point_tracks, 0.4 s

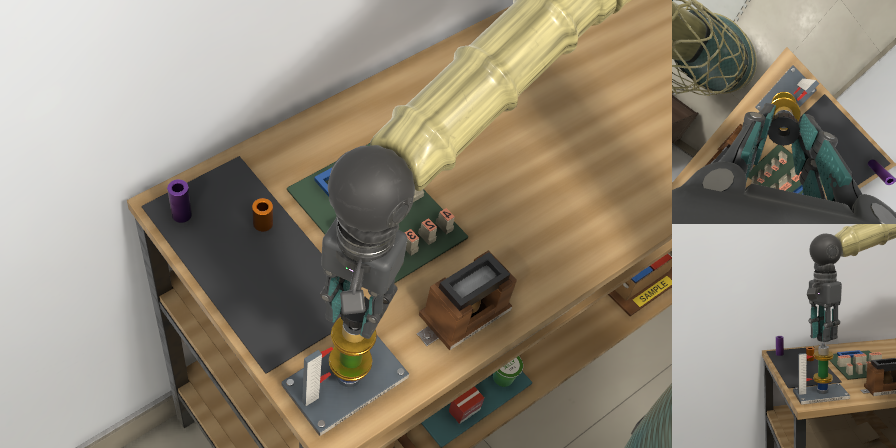R 25 98 1165, -4 58 81, -89 -40 24, 34. Camera 1197, 4 -58 -82
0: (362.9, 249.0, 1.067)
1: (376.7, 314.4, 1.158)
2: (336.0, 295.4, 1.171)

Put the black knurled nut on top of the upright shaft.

0: (362.3, 252.3, 1.075)
1: (363.1, 311.0, 1.170)
2: (348.3, 304.1, 1.175)
